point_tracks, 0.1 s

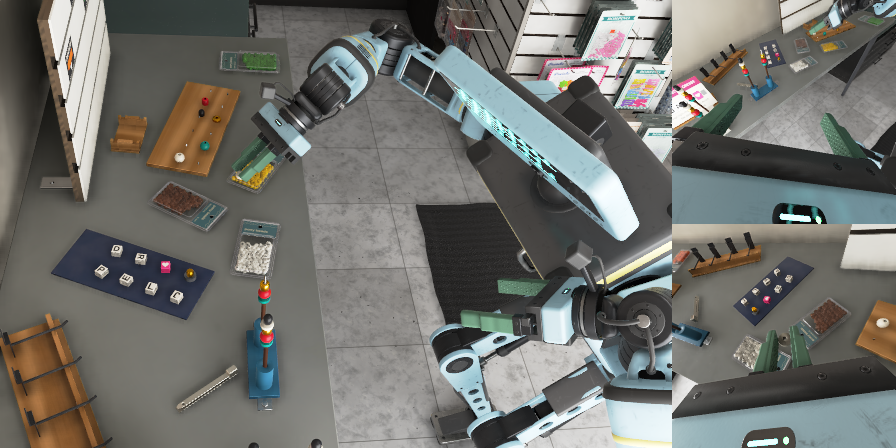R -169 -98 1317, -72 69 7, -56 -64 53, 18. L 209 105 985, -81 -3 59, 57 -29 77, 110. Base. Camera 1832, 11 -68 -72
0: (289.2, 122.7, 1.308)
1: (246.9, 175.1, 1.307)
2: (236.8, 162.7, 1.327)
10: (577.3, 309.1, 0.914)
11: (507.3, 283.7, 1.035)
12: (468.0, 319.1, 0.935)
base: (0.000, 0.000, 0.000)

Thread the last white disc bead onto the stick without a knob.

0: (296.1, 131.7, 1.267)
1: (253.5, 186.4, 1.265)
2: (243.8, 175.7, 1.281)
10: (577.2, 309.2, 0.914)
11: (507.3, 283.8, 1.035)
12: (467.9, 319.2, 0.935)
